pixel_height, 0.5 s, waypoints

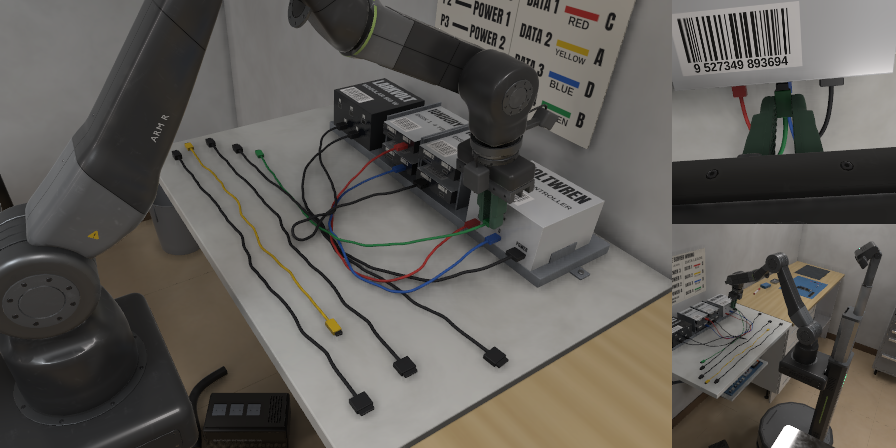R 245 486 681, 15 98 10, 52 1 -86, 13. Base. Camera 575, 0 59 80, 100 -1 0

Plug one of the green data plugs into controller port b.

R493215089499500500487 B500500500
